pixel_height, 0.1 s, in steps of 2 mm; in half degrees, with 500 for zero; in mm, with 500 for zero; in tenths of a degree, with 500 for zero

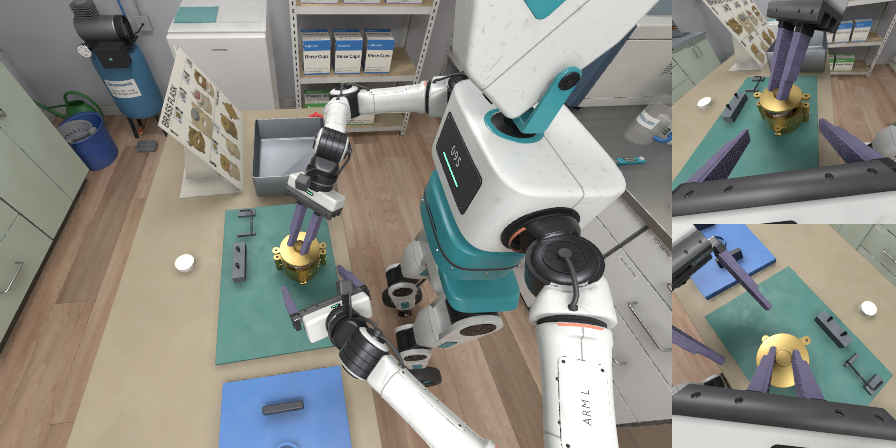R -66 630 405, -28 89 -37, -80 0 60, 29. L -24 650 318, -34 57 75, 91 0 41, 128. Base. Camera 1615, 3 80 60, 100 -4 0

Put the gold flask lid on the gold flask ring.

R298246491499499500493 L314281483 B500500500
